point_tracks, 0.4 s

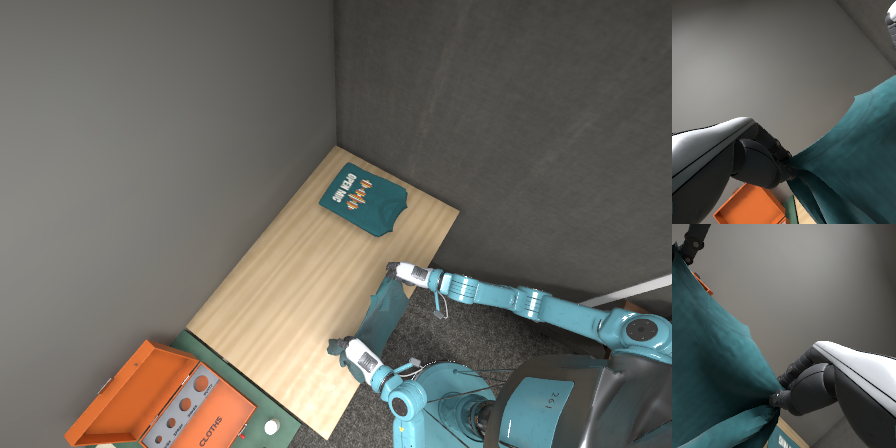R 168 157 1027, -43 16 89, -78 -57 -27, 0, tips 16 39 125, 22 50 125, 4 48 126. L 30 329 916, -37 8 93, 68 71 21, 0, tips 15 -43 124, 22 -52 126, 4 -49 125. Base. Camera 1385, -2 -42 -91
0: (414.0, 272.6, 0.920)
1: (391.7, 275.4, 1.030)
2: (386.9, 272.0, 1.024)
3: (0.016, 0.039, 0.125)
4: (0.022, 0.050, 0.125)
5: (0.004, 0.048, 0.126)
10: (365.4, 355.0, 0.805)
11: (348.2, 344.8, 0.918)
12: (343.3, 340.2, 0.914)
13: (0.015, -0.043, 0.124)
14: (0.022, -0.052, 0.126)
15: (0.004, -0.049, 0.125)
base: (0.000, 0.000, 0.000)

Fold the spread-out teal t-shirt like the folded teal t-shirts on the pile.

0: (411.4, 276.4, 0.955)
1: (390.0, 278.7, 1.064)
2: (385.4, 275.4, 1.059)
3: (0.021, 0.081, 0.100)
4: (0.017, 0.022, 0.109)
5: (0.006, 0.033, 0.116)
10: (364.3, 355.9, 0.840)
11: (347.9, 345.9, 0.953)
12: (343.2, 341.5, 0.949)
13: (0.021, -0.083, 0.100)
14: (0.018, -0.022, 0.109)
15: (0.005, -0.035, 0.117)
